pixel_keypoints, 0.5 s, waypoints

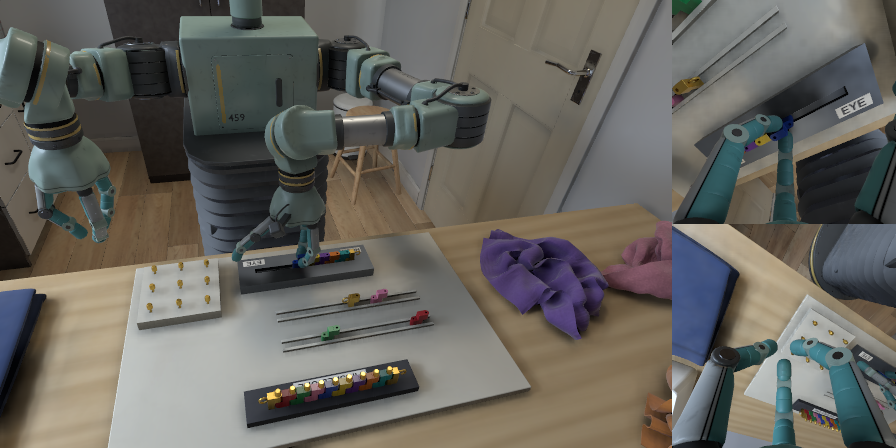R -368 7 637, -6 78 62, 97 -11 23, 18, tips 0 -17 146, 14 9 146, -14 9 146. L -69 61 781, -2 84 54, -97 10 -20, 74, tips 0 111 126, 11 -4 147, -11 -4 147. Base. Camera 584, 6 -79 -62

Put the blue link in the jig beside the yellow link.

R232402500243508499274503501t500500500i500500500m500500500 L462470488441553501483546498t500501499i493501497m507501497 B500500500
